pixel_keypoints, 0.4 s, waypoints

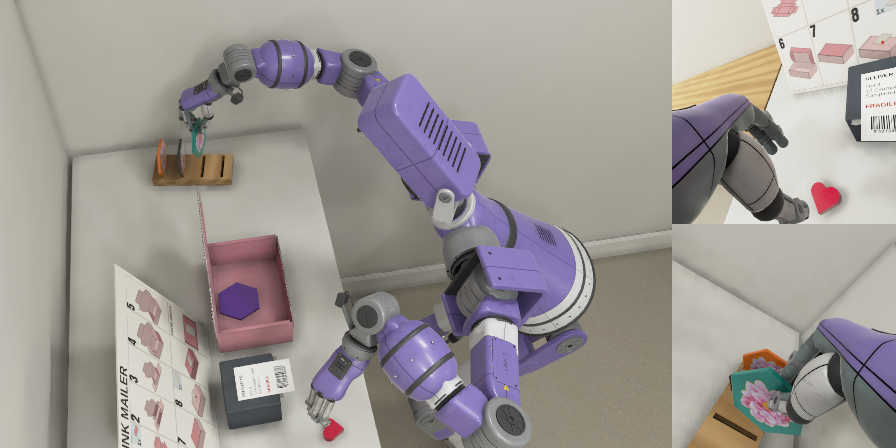R -340 -234 2036, -8 65 76, -100 -3 -8, 0, tips 17 38 124, 21 55 126, 4 53 125, -12 50 121. L -10 334 1588, 0 64 77, 68 -56 47, 62, tips 15 -9 124, 21 -85 125, 4 -85 125, -13 -86 122. Base. Camera 1559, 1 -65 -76

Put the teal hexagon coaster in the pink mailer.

R374314466376372467370371467t502533483i498476488m500493497r501496498 L493711500509736501478781499t500500500i500499500m500500500r500500500
